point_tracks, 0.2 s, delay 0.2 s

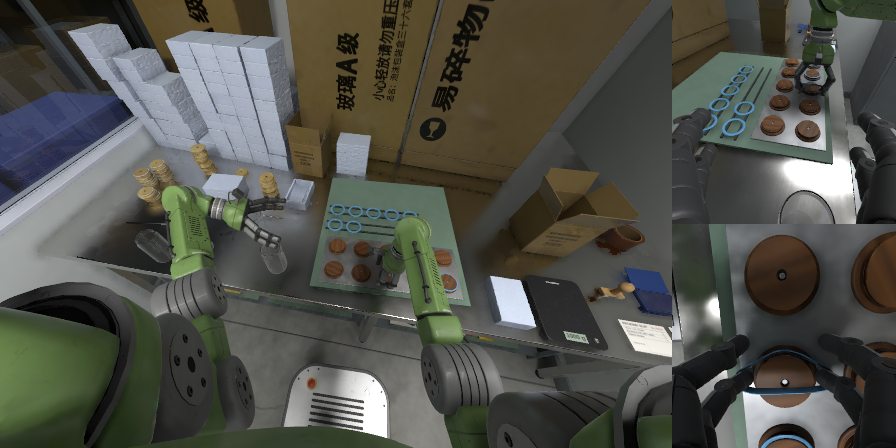R 164 169 773, -13 59 80, 13 -79 61, 59, tips 19 -38 146, 18 38 147, -18 37 146, -18 -38 147. L -176 -7 682, 91 22 34, 4 79 -61, 126, tips 19 73 146, 18 -73 147, -18 -73 147, -18 73 147. Base. Camera 1513, 0 -61 -79
0: (394.6, 255.6, 0.678)
1: (382.6, 283.0, 0.749)
2: (382.6, 261.9, 0.797)
3: (0.019, -0.038, 0.146)
4: (0.018, 0.038, 0.147)
5: (-0.018, 0.037, 0.146)
6: (-0.018, -0.038, 0.147)
10: (235.1, 211.4, 0.641)
11: (274.1, 240.9, 0.638)
12: (279.8, 203.0, 0.727)
13: (0.019, 0.073, 0.146)
14: (0.018, -0.073, 0.147)
15: (-0.018, -0.073, 0.147)
16: (-0.018, 0.073, 0.147)
base: (0.000, 0.000, 0.000)

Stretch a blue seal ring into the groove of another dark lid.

0: (404.6, 256.1, 0.673)
1: (389.6, 283.3, 0.744)
2: (389.2, 262.0, 0.792)
3: (0.019, -0.037, 0.146)
5: (-0.018, 0.044, 0.147)
6: (-0.018, -0.043, 0.147)
10: (235.2, 211.4, 0.641)
11: (274.2, 240.9, 0.638)
12: (279.9, 203.0, 0.727)
13: (0.019, 0.073, 0.147)
